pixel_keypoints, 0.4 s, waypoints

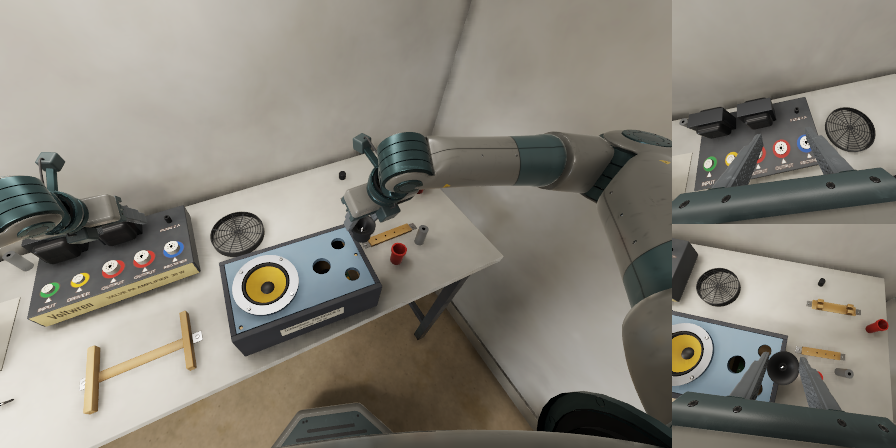R 58 -9 665, -16 30 94, 90 -34 26, 55. L -481 0 652, -20 9 98, 94 -27 22, 78. Base. Camera 724, 0 -62 -79

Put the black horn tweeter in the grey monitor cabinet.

R494510470471547467495525475 L250490500 B500500500
